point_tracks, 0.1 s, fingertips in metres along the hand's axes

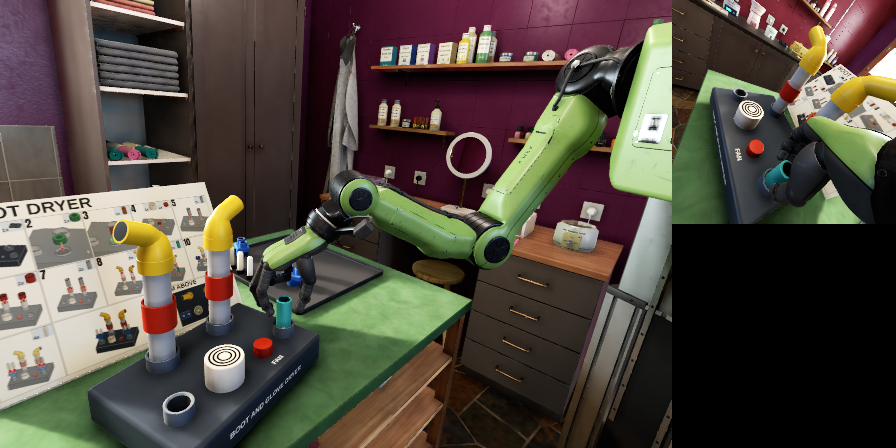R -87 137 614, -9 95 29, -97 -2 -23, 34, tips 15 22 124, 24 70 125, 6 72 125, -10 41 60. Base. Camera 431, 7 -95 -30
0: (286.8, 237.3, 0.579)
1: (299.1, 303.9, 0.620)
2: (266.8, 304.9, 0.607)
3 thumb: (0.015, 0.022, 0.124)
4 index: (0.024, 0.070, 0.125)
5 middle: (0.006, 0.072, 0.125)
6 ring: (-0.010, 0.041, 0.060)
base: (0.000, 0.000, 0.000)

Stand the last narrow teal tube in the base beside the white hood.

0: (287.0, 233.5, 0.578)
1: (300.8, 300.5, 0.619)
2: (265.2, 301.5, 0.605)
3 thumb: (0.015, 0.019, 0.124)
4 index: (0.024, 0.074, 0.126)
5 middle: (0.006, 0.074, 0.125)
6 ring: (-0.010, 0.040, 0.065)
